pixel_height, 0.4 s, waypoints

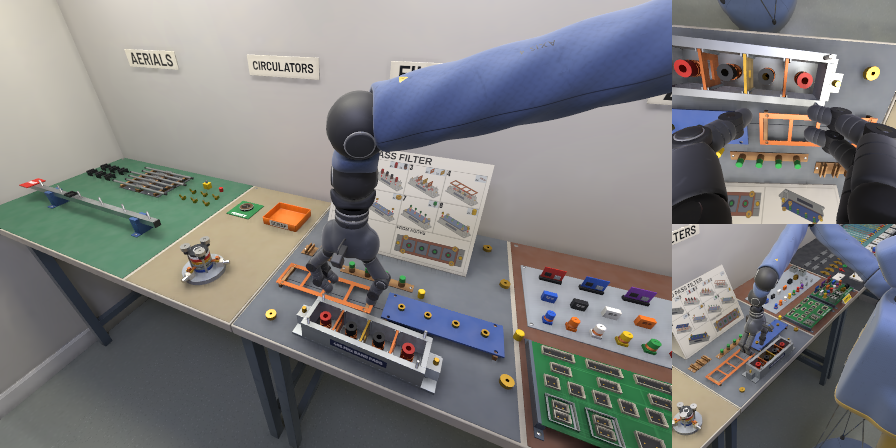R 23 475 444, -2 100 0, -92 -2 39, 69, tips 0 -54 177, 15 38 167, -15 38 167. Camera 577, 0 57 82, 100 0 0

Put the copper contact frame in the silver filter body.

R338279094500500499465t500520482i500482493m500482493
